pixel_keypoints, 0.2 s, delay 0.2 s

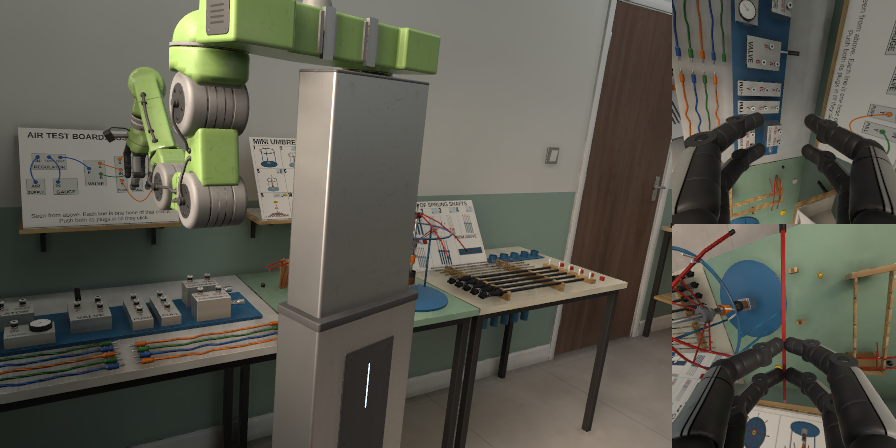R 58 -53 1713, 20 91 37, -91 31 -27, 0, tips 18 -7 146, 18 8 146, -18 7 146, -18 -7 146. L -512 -116 1350, -28 82 50, -50 -57 65, 40, tips 18 28 147, 18 -28 146, -18 -28 147, -18 28 146. Base. Camera 639, 7 -97 -22

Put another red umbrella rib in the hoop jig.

R522412497533462496527464502t500512494i500481490m500481490r500518491 L307369500300423500305441500t500500500i500500500m500500500r500500500 B500500500
